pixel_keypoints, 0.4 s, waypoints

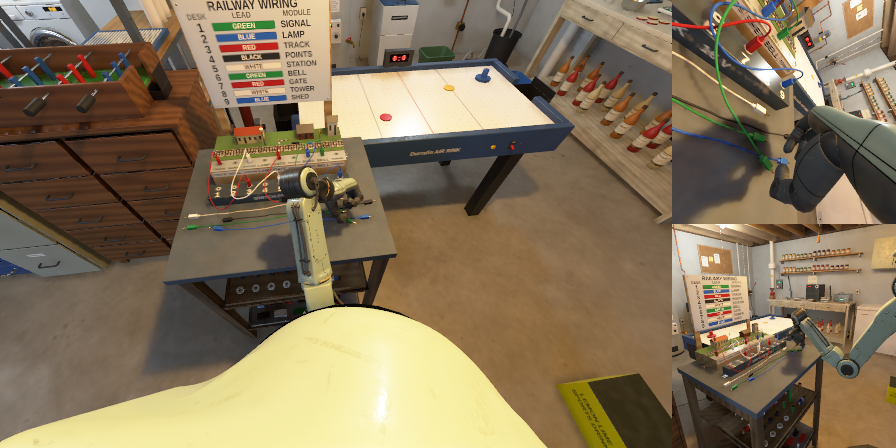R 42 -33 790, 41 66 63, 38 -75 54, 10, tips 22 36 129, 24 78 131, 7 52 89, -13 48 80. Base. Camera 668, 0 -58 -81

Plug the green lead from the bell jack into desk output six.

R499455532512497541514489532t500501500i500499500m500500500r500500500 B500500500
